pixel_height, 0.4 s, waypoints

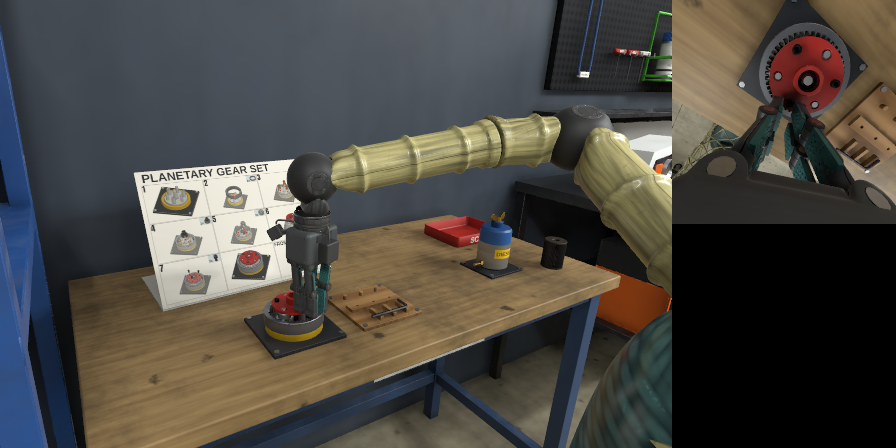R -35 392 743, -1 100 0, 62 0 79, 14. Base. Camera 473, 1 31 95, 100 -3 0

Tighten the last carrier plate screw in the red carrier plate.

R311301080500474500486 B500500500
